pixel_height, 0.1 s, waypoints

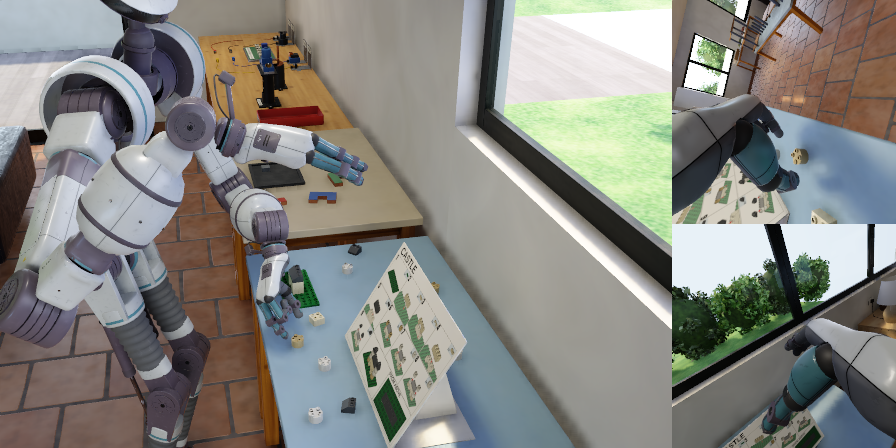R -19 506 1206, 57 61 55, 76 -14 -63, 119, tips 21 -14 152, 30 130 154, 6 130 155. L -121 1071 1528, 49 86 -17, 34 -1 94, 46, tips 21 -12 153, 21 -103 154, 9 -54 93. Base. Camera 1135, 0 46 89, 100 0 0

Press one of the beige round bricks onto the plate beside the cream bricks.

R325164630500500500500t500500500 L289323060499500500499t500498500i500501500m500500499 B499500500
